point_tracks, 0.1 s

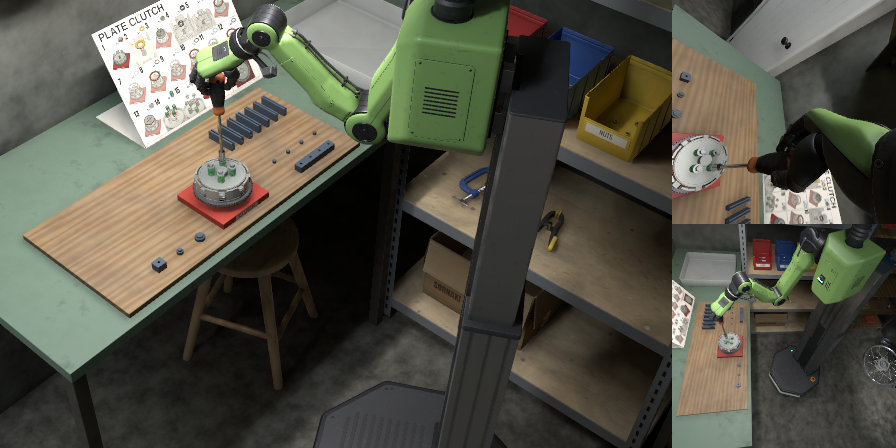R -253 -291 1971, -9 35 93, -99 10 -13, 27, tips 15 24 124, 24 66 125, 7 67 125, -10 44 55. Base. Camera 2317, 4 -73 -69
0: (213.8, 56.3, 1.859)
1: (226.5, 84.7, 1.974)
2: (204.3, 86.5, 1.967)
3: (0.015, 0.024, 0.124)
4: (0.024, 0.066, 0.125)
5: (0.007, 0.067, 0.125)
6: (-0.010, 0.044, 0.055)
base: (0.000, 0.000, 0.000)

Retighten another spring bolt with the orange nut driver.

0: (212.2, 54.0, 1.860)
1: (222.8, 84.6, 1.972)
2: (207.5, 85.5, 1.969)
3: (0.017, 0.043, 0.119)
4: (0.023, 0.057, 0.123)
5: (0.006, 0.059, 0.122)
6: (-0.010, 0.043, 0.056)
